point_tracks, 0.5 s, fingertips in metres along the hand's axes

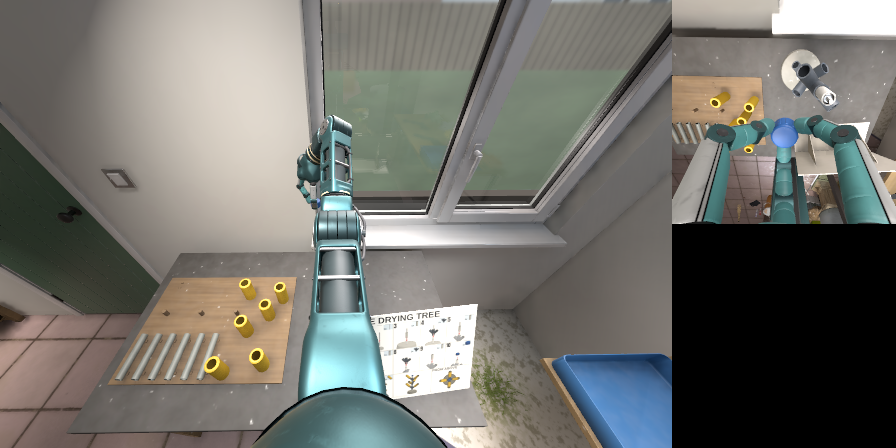R -67 -72 723, -2 75 66, 88 33 -35, 25, tips 0 -21 152, 19 11 152, -17 10 152. Base. Head 8 43. Camera 877, 0 -73 -68
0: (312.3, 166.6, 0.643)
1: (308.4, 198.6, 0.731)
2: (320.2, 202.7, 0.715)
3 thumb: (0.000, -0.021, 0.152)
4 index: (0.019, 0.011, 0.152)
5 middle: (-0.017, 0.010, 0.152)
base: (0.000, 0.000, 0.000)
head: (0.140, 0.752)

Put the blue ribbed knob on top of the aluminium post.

0: (331.5, 165.7, 0.657)
1: (325.7, 196.3, 0.746)
2: (333.6, 199.5, 0.737)
3 thumb: (0.000, -0.007, 0.145)
4 index: (0.000, 0.000, 0.141)
5 middle: (0.000, -0.004, 0.141)
head: (0.142, 0.753)
